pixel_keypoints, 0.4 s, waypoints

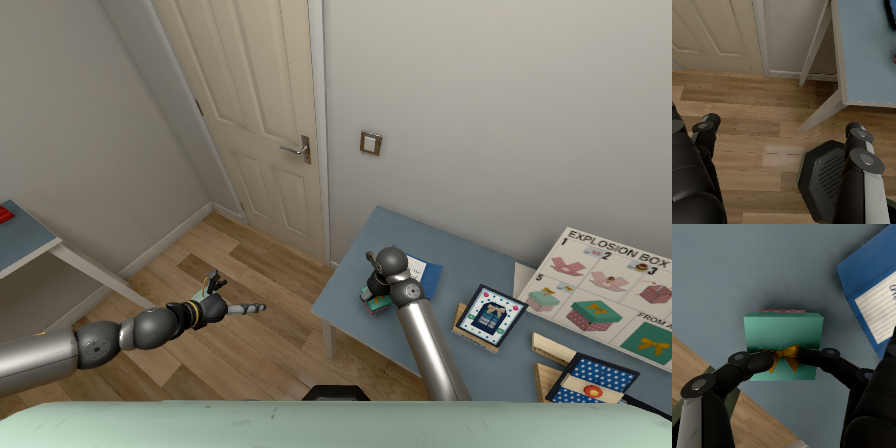R 134 225 760, 0 57 82, 89 -38 26, 21, tips 0 -19 129, 23 103 129, 0 20 133, -23 102 129. L -275 204 679, 35 1 94, 87 38 -33, 126, tips 0 76 145, 23 -103 129, 0 -74 147, -23 -102 130. Base. Head 0 50. Camera 798, 0 -64 -77

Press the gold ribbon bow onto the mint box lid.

R545586515536609516543603510t500498504i500500500m500491496r500500500 L368624500423623500386586500t500500500i500501500m500500500r500498498 B500500500
